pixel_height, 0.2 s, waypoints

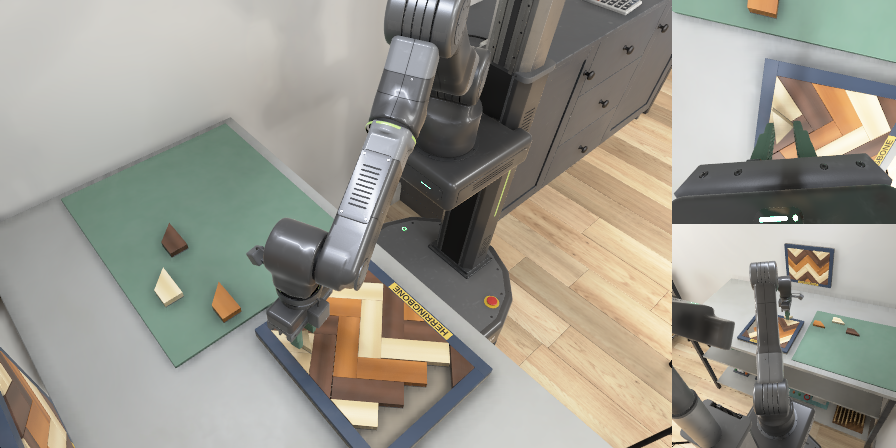R -54 776 450, 0 100 1, 56 -1 83, 26. Base. Camera 855, 0 74 67, 100 0 0

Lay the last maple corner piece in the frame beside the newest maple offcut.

R344389079500515500491 B500500500
